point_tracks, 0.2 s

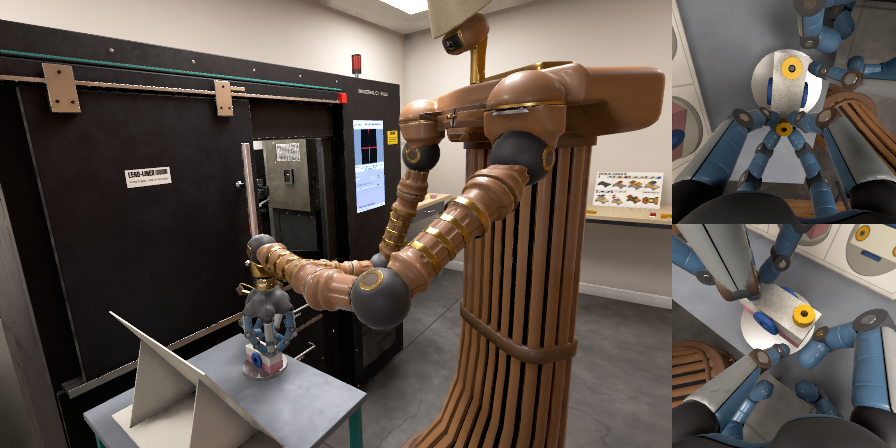R -214 380 1129, -2 84 -54, -64 40 65, 16, tips 0 -1 179, 35 0 132, 0 34 132, -34 0 132. L -181 343 1026, 5 97 22, -16 -21 96, 22, tips 0 20 179, 20 -1 180, 0 -22 180, -22 0 179. Base. Camera 1492, -5 -97 -22
0: (270.3, 308.4, 1.194)
1: (268.9, 344.9, 1.118)
2: (262.9, 347.1, 1.141)
3: (0.000, -0.001, 0.179)
4: (0.035, 0.000, 0.132)
5: (0.000, 0.034, 0.132)
6: (-0.034, 0.000, 0.132)
10: (266.8, 305.5, 1.000)
11: (270.7, 341.1, 1.047)
12: (270.6, 349.1, 1.006)
13: (0.000, 0.020, 0.179)
14: (0.020, -0.001, 0.180)
15: (0.000, -0.022, 0.180)
16: (-0.022, 0.000, 0.179)
base: (0.000, 0.000, 0.000)

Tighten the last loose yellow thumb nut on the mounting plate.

0: (270.5, 309.7, 1.193)
1: (269.1, 346.5, 1.117)
2: (263.4, 348.4, 1.140)
3: (0.000, 0.001, 0.178)
6: (-0.034, 0.000, 0.133)
10: (266.6, 305.6, 1.000)
11: (272.5, 342.7, 1.038)
12: (268.6, 347.6, 1.014)
13: (0.000, 0.012, 0.175)
14: (0.008, 0.000, 0.173)
15: (0.001, -0.007, 0.173)
16: (-0.010, 0.000, 0.173)
